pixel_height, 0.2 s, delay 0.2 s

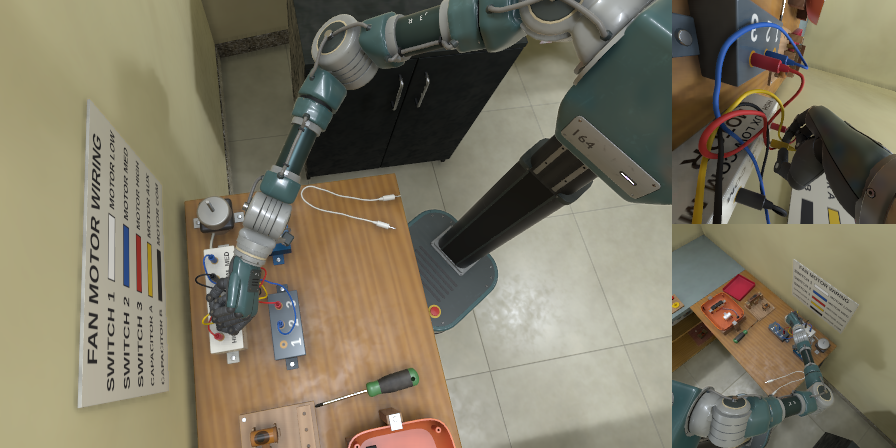R -188 773 81, -80 44 -40, 43 -4 -90, 1, tips 18 35 106, 19 57 108, 6 45 63, -10 43 55, -22 42 51. Base. Camera 865, 5 94 33, 100 -6 0

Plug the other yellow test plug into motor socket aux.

R209317092500500500499t501507497i502492496m500500500r500500500l501500501 B500500500
